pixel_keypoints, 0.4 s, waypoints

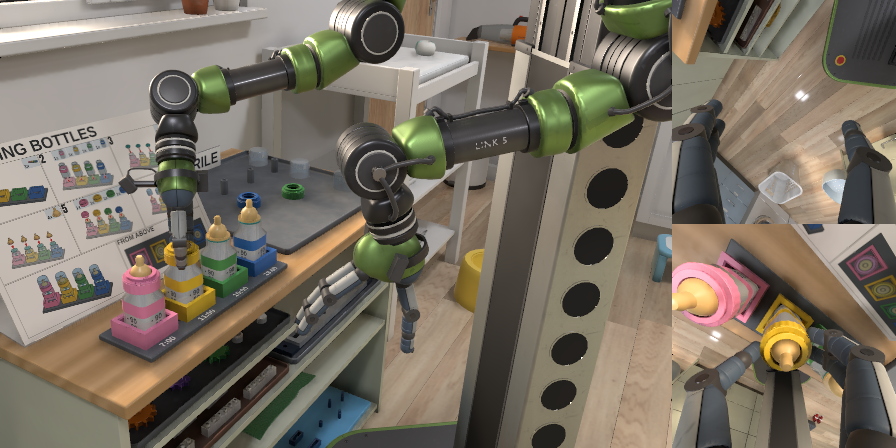R -246 42 1032, -4 91 42, -20 -42 89, 46, tips 0 -31 145, 12 31 147, -12 32 146. L 28 140 843, -34 87 34, 92 25 29, 126, tips 0 75 145, 12 -74 147, -12 -74 147. Base. Camera 592, 5 -91 -41

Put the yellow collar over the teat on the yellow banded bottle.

R340433500334547510356530491t500513497i500490497m500489498 L554540500 B500500500
